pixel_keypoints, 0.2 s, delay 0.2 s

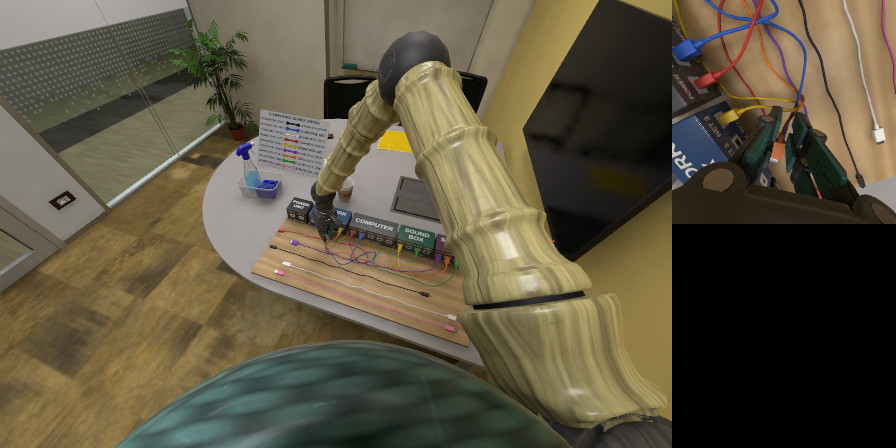R -42 42 1018, 0 66 76, -88 36 -31, 16. Camera 887, 0 -66 -75

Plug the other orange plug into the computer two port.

R500488490503517486498517496
